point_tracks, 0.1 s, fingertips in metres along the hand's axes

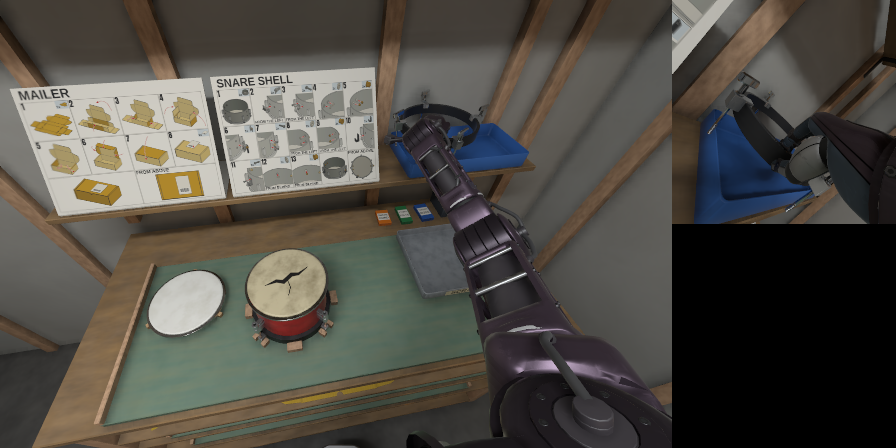R 249 -226 747, 27 24 93, 37 -92 13, 10, tips 13 32 104, 18 48 106, 5 61 105, -11 51 102, -23 55 92. Base. Head -22 46. Camera 781, 0 -69 -72
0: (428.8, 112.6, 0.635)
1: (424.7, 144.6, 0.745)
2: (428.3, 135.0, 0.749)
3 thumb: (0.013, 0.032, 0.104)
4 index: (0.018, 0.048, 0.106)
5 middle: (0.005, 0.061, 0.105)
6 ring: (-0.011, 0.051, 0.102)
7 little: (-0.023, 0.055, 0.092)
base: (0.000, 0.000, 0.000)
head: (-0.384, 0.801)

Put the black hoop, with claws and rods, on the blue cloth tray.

0: (426.7, 120.5, 0.647)
1: (423.8, 148.8, 0.758)
2: (426.2, 142.4, 0.760)
3 thumb: (0.018, 0.069, 0.080)
4 index: (0.016, 0.023, 0.093)
6 ring: (-0.010, 0.045, 0.100)
7 little: (-0.023, 0.053, 0.091)
head: (-0.382, 0.800)
